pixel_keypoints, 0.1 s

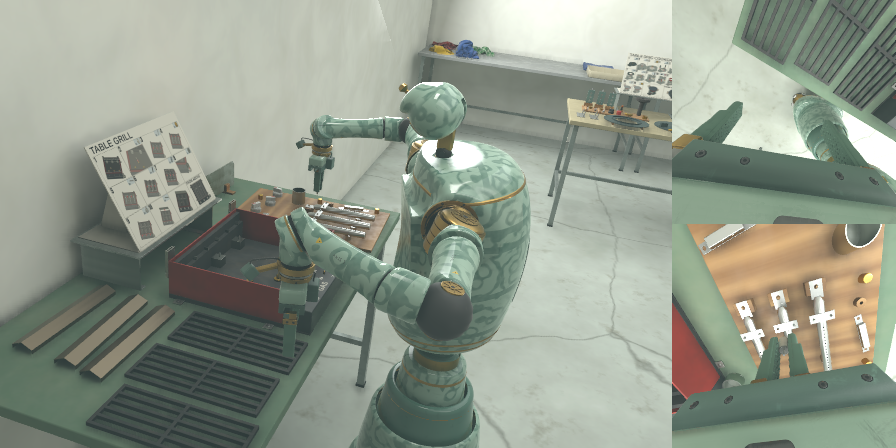R -62 -126 2120, -11 90 42, 30 -38 88, 12. L -85 204 1184, -9 90 42, 2 -42 91, 110. Base. Camera 925, 10 -90 -42

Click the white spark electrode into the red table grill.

R478399474474451477477448472
